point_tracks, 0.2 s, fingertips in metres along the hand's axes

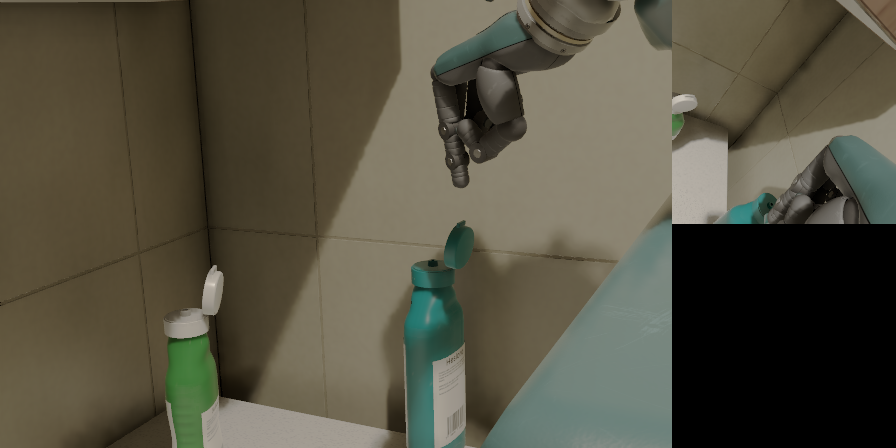R 104 -41 696, -6 92 38, -57 -34 75, 0, tips 21 44 81, 18 48 125, 6 44 74, -10 40 66, -22 38 60. Camera 419, -5 -97 -23
0: (481.8, 21.2, 0.650)
1: (472.5, 175.6, 0.688)
2: (455.5, 168.3, 0.703)
3 thumb: (0.021, 0.044, 0.081)
4 index: (0.018, 0.048, 0.125)
5 middle: (0.006, 0.044, 0.074)
6 ring: (-0.010, 0.040, 0.066)
7 little: (-0.022, 0.038, 0.060)

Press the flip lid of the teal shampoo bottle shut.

0: (506.4, 33.5, 0.688)
1: (493.3, 178.0, 0.729)
2: (478.4, 170.1, 0.745)
3 thumb: (0.021, 0.044, 0.080)
4 index: (0.017, 0.048, 0.125)
5 middle: (0.006, 0.044, 0.075)
